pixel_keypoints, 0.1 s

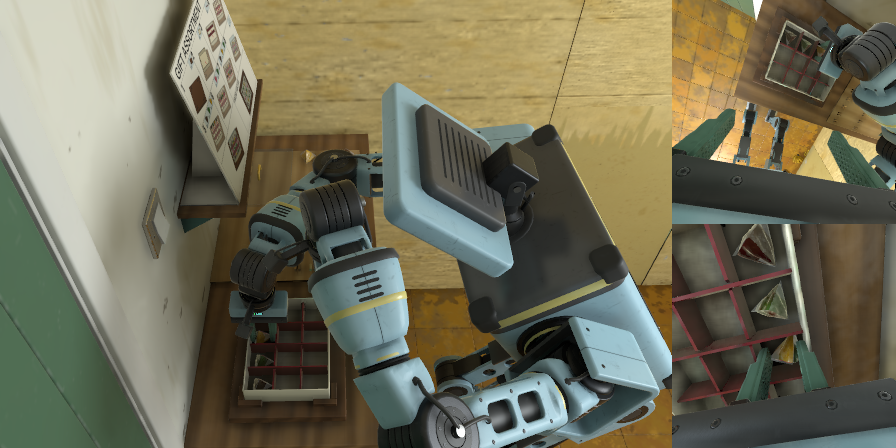R -153 232 1297, -1 70 72, -100 0 -1, 30. L -13 101 985, -3 57 82, -19 -81 56, 110. Camera 1150, -1 -69 -72

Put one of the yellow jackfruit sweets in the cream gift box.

R422613502442665502412665502 L493533500484543500499648500
